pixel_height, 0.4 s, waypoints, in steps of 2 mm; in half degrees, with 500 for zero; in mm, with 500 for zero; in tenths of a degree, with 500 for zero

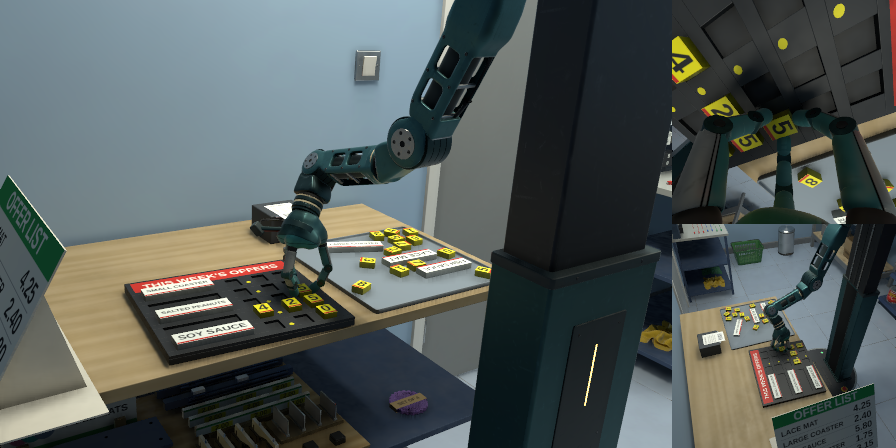R -44 562 1261, 0 100 -2, 45 2 89, 29, tips 0 -25 152, 18 10 151, -20 12 152. Base. Camera 1377, 2 32 95, 100 -5 0

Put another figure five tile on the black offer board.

R300285407500500500508t500497500i504502500m496502500 B500500500
